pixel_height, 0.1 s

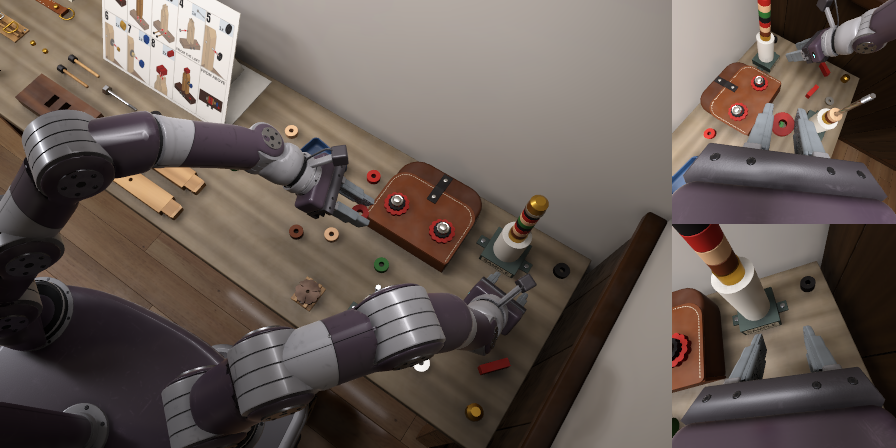R 294 1030 309, 48 70 52, 74 0 -67, 53. L 10 858 405, 71 68 -17, -24 1 -97, 31. Base. Camera 1104, -4 91 41, 100 4 0

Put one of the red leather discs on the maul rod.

R506289075 L368231271500518499469 B500500500
